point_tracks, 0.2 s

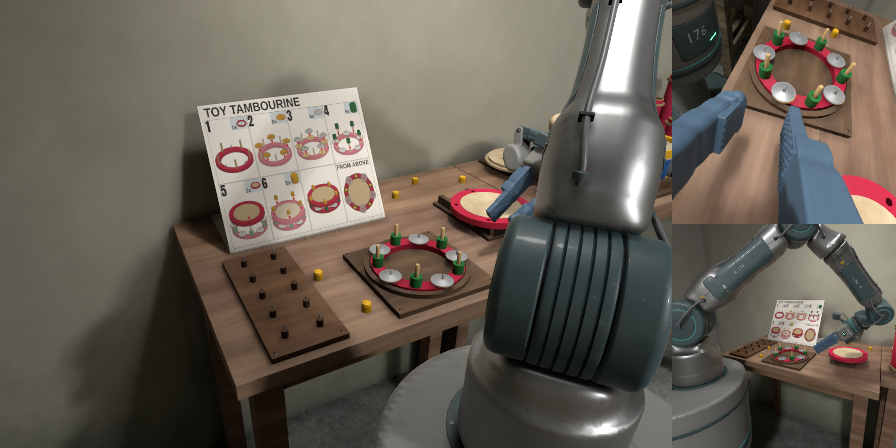R 290 -19 869, -69 72 -4, -47 -40 79, 35. Camera 491, -1 -88 -48
0: (540.5, 164.6, 0.874)
1: (507.2, 218.5, 0.848)
2: (484.8, 206.7, 0.891)

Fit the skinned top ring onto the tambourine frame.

0: (551.2, 166.9, 0.877)
1: (511.2, 217.6, 0.859)
2: (490.3, 201.8, 0.899)
